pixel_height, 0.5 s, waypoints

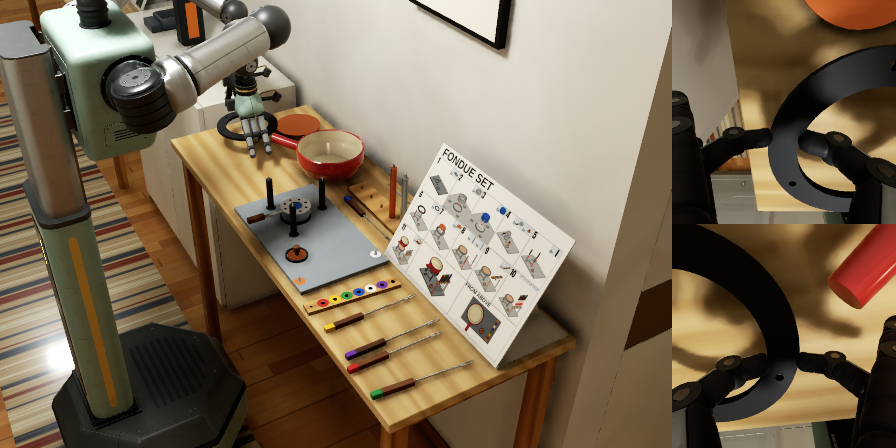R -249 1082 1909, 0 100 1, 39 1 -92, 21, tips 0 -21 130, 23 90 140, 0 18 131, -23 89 140. L -285 1081 2057, -1 100 1, 41 1 -91, 20, tips 0 21 129, 23 -87 141, 0 -17 131, -23 -84 143. Base. Camera 1135, 0 59 81, 100 1 0

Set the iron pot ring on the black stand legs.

R254125125500499500485t500513492i500500500m500481488r500501500 L247100126500500500485t500487493i500498499m500519488r500502500 B500500500
